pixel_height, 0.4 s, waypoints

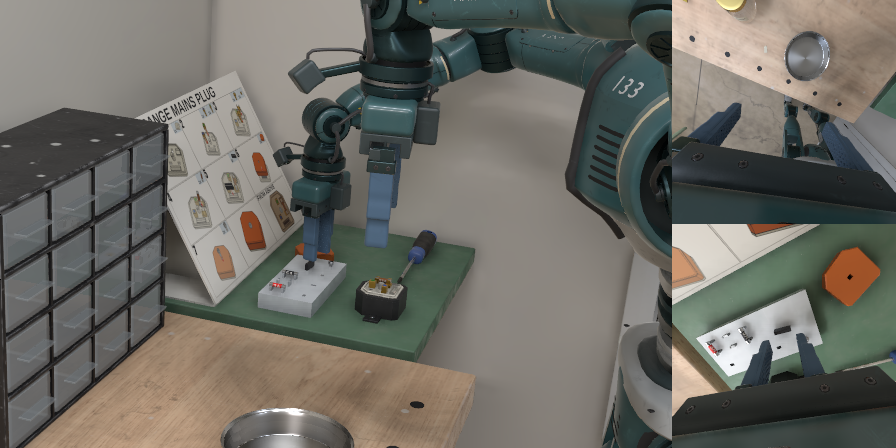R 16 633 1655, 0 100 0, 46 0 89, 34. L 71 353 1030, 0 100 0, 13 0 99, 110. Base. Camera 694, 2 34 94, 100 -7 0

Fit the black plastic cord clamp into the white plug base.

R313250056501495500500 L381213341 B500500500
